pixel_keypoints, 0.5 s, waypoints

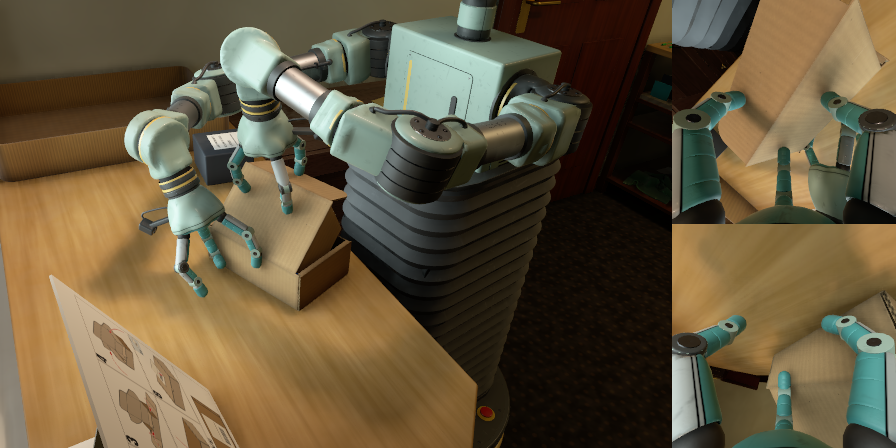R -185 77 950, 37 87 33, 56 -50 66, 94, tips 0 -55 146, 48 28 147, -47 28 146. L -100 -63 962, 8 72 69, 37 62 -69, 94, tips 0 54 147, 48 -28 147, -47 -27 147. Base. Camera 1482, 6 -83 -55

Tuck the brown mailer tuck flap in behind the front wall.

R357473500366595502411541498t500500500i500500500m500500500 L437369527448489509430440512t500500500i498501500m499500500 B500500500
